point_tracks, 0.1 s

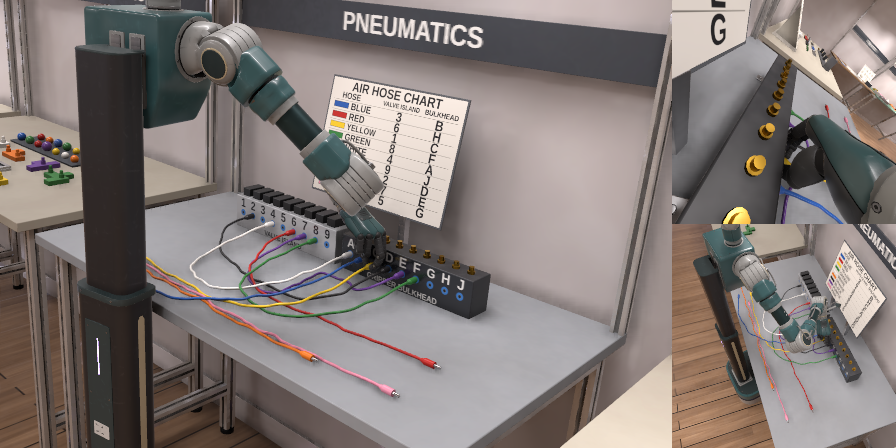R 83 91 1788, 3 96 28, 63 20 -75, 8, tips 12 34 124, 22 56 125, 6 58 124, -10 43 56, -22 42 51. Base. Camera 714, 6 -94 -32
0: (369.5, 212.6, 1.754)
1: (366.3, 260.5, 1.798)
2: (374.3, 263.3, 1.778)
3: (0.012, 0.034, 0.124)
4: (0.022, 0.056, 0.125)
5: (0.006, 0.058, 0.124)
6: (-0.010, 0.043, 0.056)
7: (-0.022, 0.042, 0.051)
base: (0.000, 0.000, 0.000)

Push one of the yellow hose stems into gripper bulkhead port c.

0: (370.1, 213.3, 1.752)
1: (366.6, 261.8, 1.792)
2: (372.7, 263.8, 1.778)
3: (0.014, 0.037, 0.123)
4: (0.022, 0.055, 0.125)
5: (0.006, 0.057, 0.124)
7: (-0.021, 0.041, 0.052)
base: (0.000, 0.000, 0.002)
